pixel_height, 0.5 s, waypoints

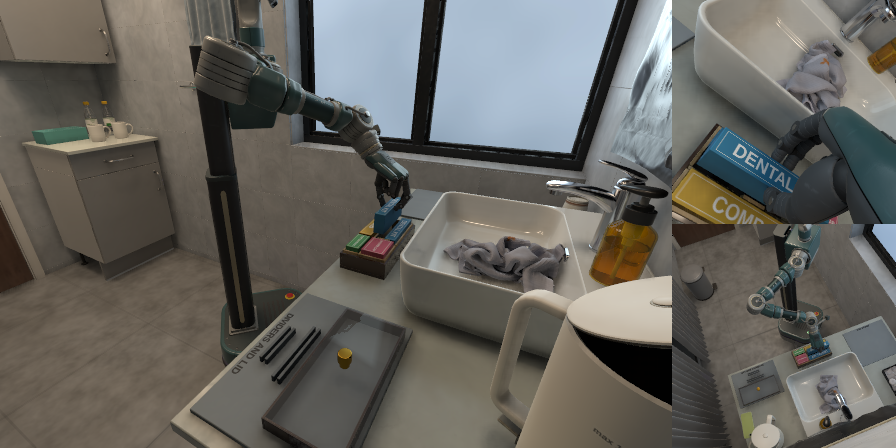R 144 301 788, -1 100 -1, 89 1 -45, 23, tips 15 27 124, 24 66 125, 7 65 126, -10 38 59, -21 40 53. Base. Camera 426, 0 42 91, 100 0 0

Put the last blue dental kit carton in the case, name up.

R390205119500500499485t501509497i499496499m500495498r500500500l500500500 B500500500
